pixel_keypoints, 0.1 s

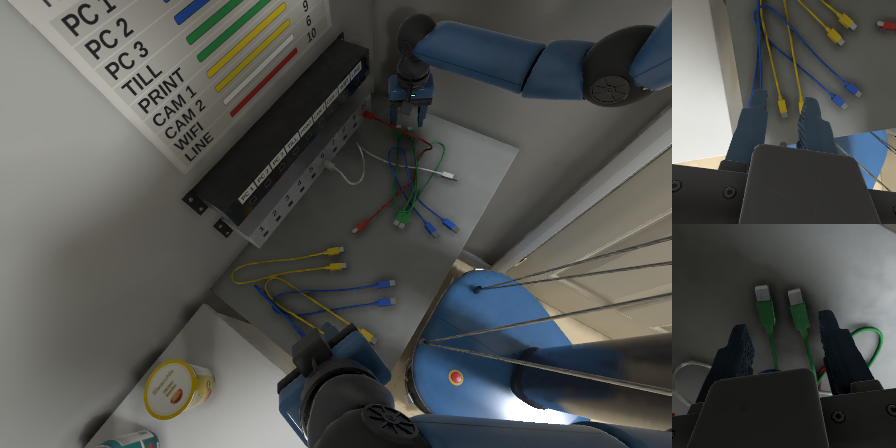R 180 -264 779, 13 39 91, 99 -2 -13, 56. L -20 152 385, -18 4 98, 79 -59 17, 28. Base. Camera 1464, -13 -42 -90

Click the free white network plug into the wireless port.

R573298526554354522583351522 L501750501 B500500500
